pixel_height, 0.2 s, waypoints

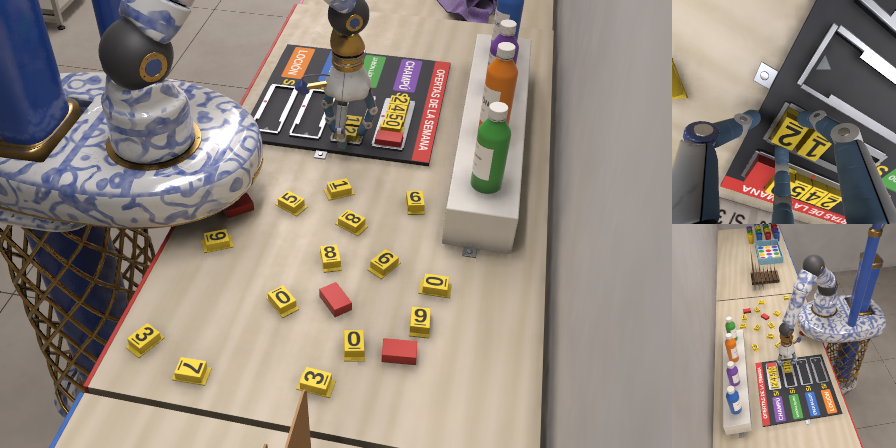R 19 910 1252, -1 100 -1, 23 1 97, 47, tips 0 -39 147, 26 11 149, -26 12 149. Base. Camera 945, 0 68 73, 100 0 0

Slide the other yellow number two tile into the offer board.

R346129036500500500485t500500500i489499497m511499497
